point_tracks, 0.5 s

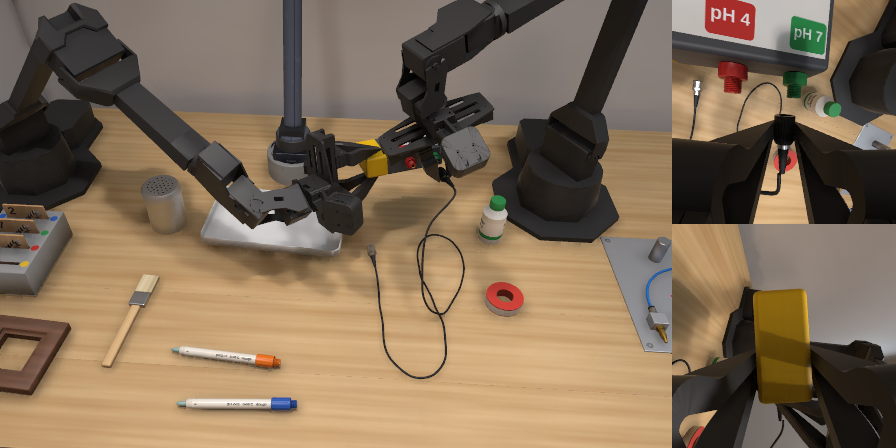R 60 -94 868, 83 -37 42, -10 -83 -55, 32. L 155 -72 831, 26 61 75, 91 -41 2, 15. Camera 662, 1 -74 -67
0: (307.2, 188.0, 0.818)
1: (375.6, 175.6, 0.883)
2: (373.6, 144.9, 0.854)
10: (431.5, 110.4, 0.740)
11: (453.4, 168.1, 0.831)
12: (431.4, 178.0, 0.830)

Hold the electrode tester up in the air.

0: (307.2, 188.0, 0.818)
1: (375.4, 172.7, 0.880)
2: (373.7, 147.9, 0.857)
10: (431.6, 110.3, 0.741)
11: (450.3, 169.4, 0.831)
12: (434.7, 176.5, 0.831)
